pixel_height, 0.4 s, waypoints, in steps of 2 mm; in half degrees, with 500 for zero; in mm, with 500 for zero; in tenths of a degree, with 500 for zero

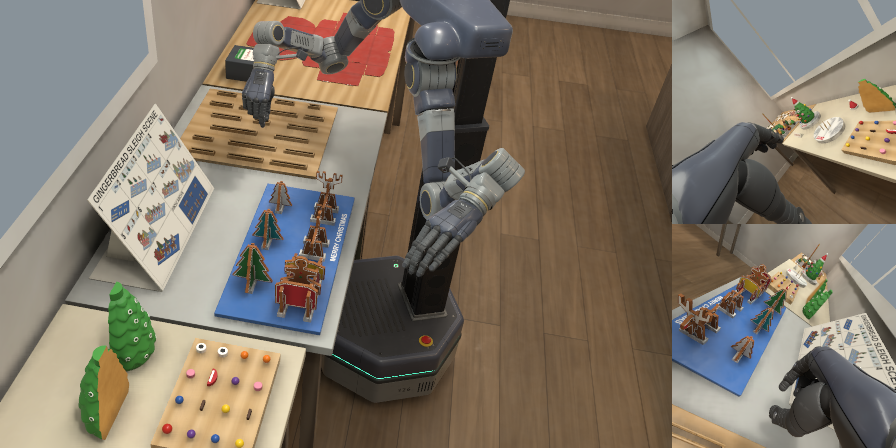R -130 1126 1716, 3 100 -5, -21 -5 -98, 11, tips 15 28 125, 15 65 125, 6 43 74, -10 40 66, -21 39 59. L 232 960 999, -32 88 -35, 60 48 64, 96, tips 15 12 123, 21 -106 124, 4 -106 125, -13 -107 122, -28 -104 102. Base. Camera 2128, 4 66 75, 100 -6 0

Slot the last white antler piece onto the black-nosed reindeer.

R258091502502498501501t500500500i500500500m500501500r500500500l499500500 L424261585500500500500 B500500500
